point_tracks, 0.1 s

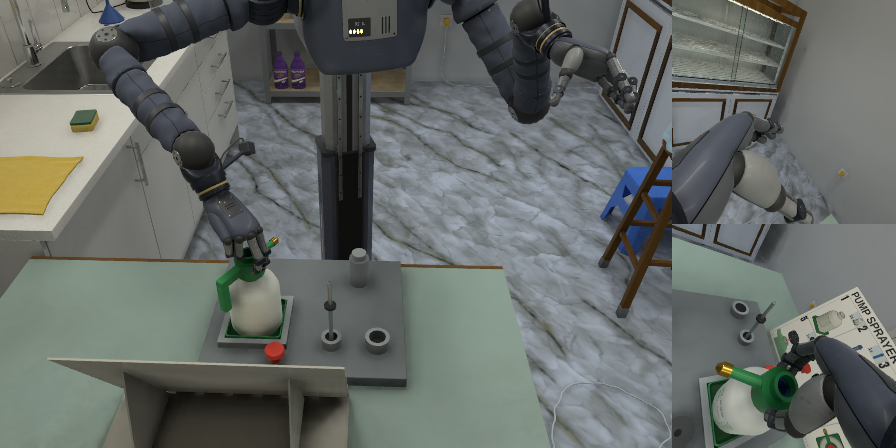R -165 65 1098, 2 81 59, 70 41 -59, 47, tips 15 15 124, 24 78 125, 6 76 125, -10 42 57, -22 42 51. L 428 -208 977, -16 92 -37, -95 -5 30, 96, tips 15 12 123, 21 -106 124, 4 -106 125, -13 -107 122, -28 -104 102. Base. Camera 899, -2 -81 -59
0: (240.0, 205.1, 1.027)
1: (236.7, 249.9, 1.118)
2: (258.3, 265.8, 1.079)
3: (0.015, 0.015, 0.124)
4: (0.024, 0.078, 0.125)
5: (0.006, 0.076, 0.125)
6: (-0.010, 0.042, 0.057)
7: (-0.022, 0.042, 0.051)
10: (590.7, 41.1, 1.021)
11: (553.9, 99.2, 0.994)
12: (629.0, 98.1, 0.960)
13: (0.015, 0.012, 0.123)
14: (0.021, -0.106, 0.124)
15: (0.004, -0.106, 0.125)
16: (-0.013, -0.107, 0.122)
17: (-0.028, -0.104, 0.102)
base: (0.000, 0.000, 0.000)

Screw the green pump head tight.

0: (240.4, 205.4, 1.028)
1: (242.6, 250.3, 1.118)
2: (252.9, 265.6, 1.081)
3: (0.017, 0.038, 0.120)
4: (0.022, 0.065, 0.123)
5: (0.006, 0.065, 0.122)
6: (-0.011, 0.042, 0.056)
7: (-0.021, 0.042, 0.051)
10: (590.4, 41.0, 1.021)
11: (553.6, 99.2, 0.994)
12: (628.7, 98.1, 0.960)
base: (0.000, 0.000, -0.001)
